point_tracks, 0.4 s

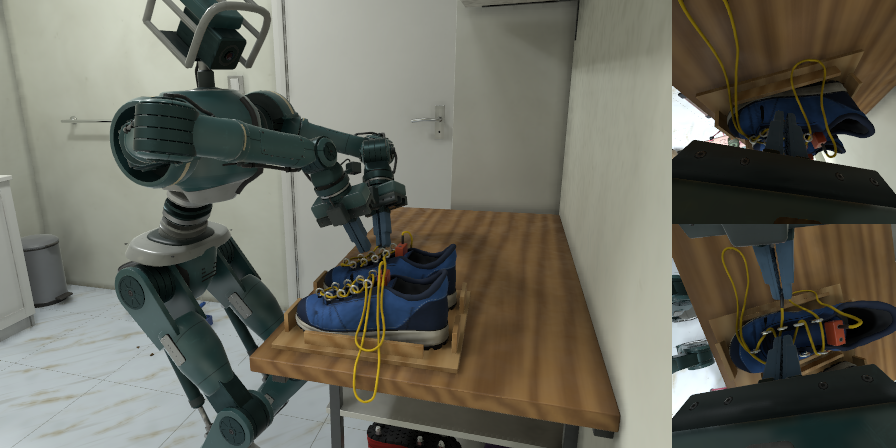R 55 42 1034, 44 82 38, 86 -25 -45, 1. L 101 38 1097, 5 95 -30, 74 -24 -63, 4. Base. Camera 435, -3 -96 -27
0: (336.4, 194.0, 0.988)
1: (357.9, 245.3, 1.038)
2: (367.1, 242.9, 1.029)
10: (378.1, 188.4, 1.133)
11: (387.0, 239.7, 1.089)
12: (378.0, 242.1, 1.104)
base: (0.000, 0.000, 0.000)

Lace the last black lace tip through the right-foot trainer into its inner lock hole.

0: (351.9, 185.7, 0.955)
1: (365.9, 238.2, 1.018)
2: (379.4, 236.3, 1.005)
10: (376.2, 182.7, 1.132)
11: (385.2, 235.0, 1.096)
12: (377.0, 236.8, 1.108)
